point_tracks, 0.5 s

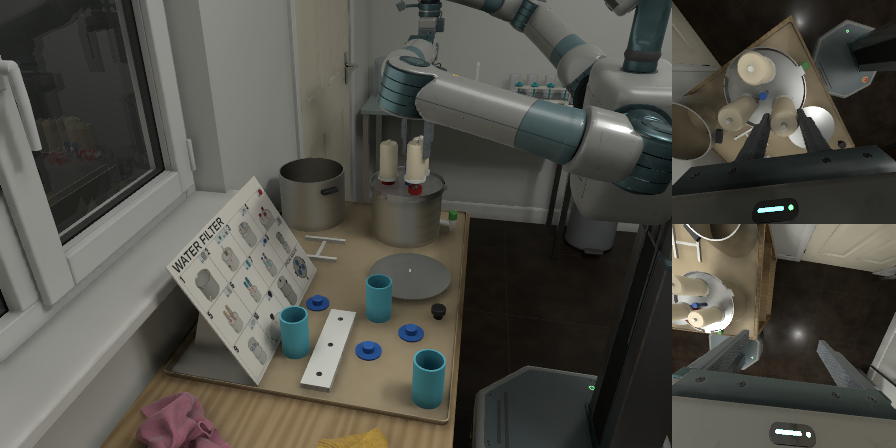R 279 -466 1636, 3 88 48, 25 -47 85, 128. L 213 -192 1405, 3 88 48, 79 28 -55, 49. Base. Camera 790, -3 -88 -48
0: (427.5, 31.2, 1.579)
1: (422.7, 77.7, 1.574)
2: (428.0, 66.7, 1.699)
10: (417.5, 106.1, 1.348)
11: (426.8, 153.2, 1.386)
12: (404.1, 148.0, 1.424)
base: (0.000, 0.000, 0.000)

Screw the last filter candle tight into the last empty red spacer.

10: (417.7, 112.2, 1.353)
11: (425.3, 158.5, 1.395)
12: (405.9, 153.9, 1.427)
